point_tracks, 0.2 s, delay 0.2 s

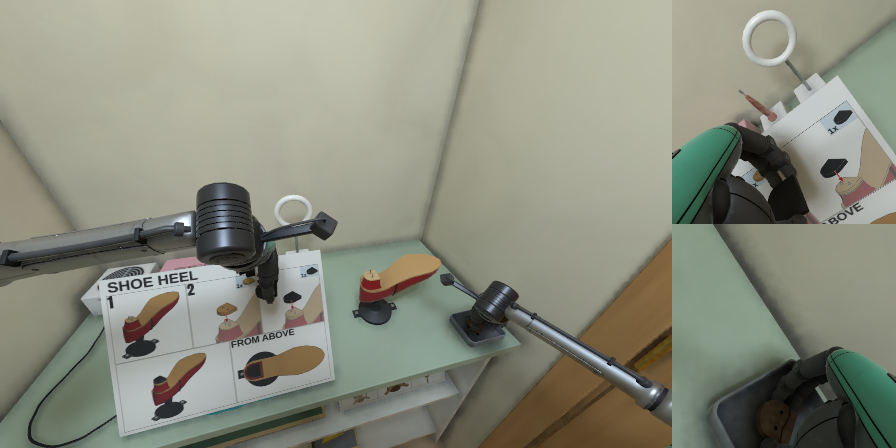R 387 281 619, 0 86 51, 74 -34 58, 31, tips 15 24 124, 23 71 125, 6 71 125, -10 43 56, -22 42 51. L -121 114 408, -1 86 51, 24 50 -83, 31, tips 15 -24 124, 24 -70 125, 5 -70 125, -10 -43 56, -22 -42 51. Base. Camera 1423, 1 -86 -51
0: (490.5, 294.3, 0.558)
1: (471.5, 330.4, 0.604)
2: (478.4, 319.1, 0.634)
3: (0.015, 0.024, 0.124)
4: (0.023, 0.071, 0.125)
5: (0.006, 0.071, 0.125)
6: (-0.010, 0.043, 0.056)
7: (-0.022, 0.042, 0.051)
10: (258.1, 230.2, 0.347)
11: (268.6, 296.7, 0.387)
12: (268.7, 276.0, 0.429)
13: (0.015, -0.024, 0.124)
14: (0.024, -0.070, 0.125)
15: (0.005, -0.070, 0.125)
16: (-0.010, -0.043, 0.056)
17: (-0.022, -0.042, 0.051)
base: (0.000, 0.000, 0.000)

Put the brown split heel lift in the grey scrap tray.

0: (490.3, 294.6, 0.558)
1: (471.4, 330.6, 0.605)
2: (478.3, 319.4, 0.634)
7: (-0.021, 0.041, 0.051)
10: (258.1, 230.2, 0.347)
11: (268.6, 293.2, 0.393)
12: (268.7, 278.8, 0.423)
13: (0.016, -0.036, 0.121)
14: (0.023, -0.064, 0.124)
15: (0.006, -0.065, 0.123)
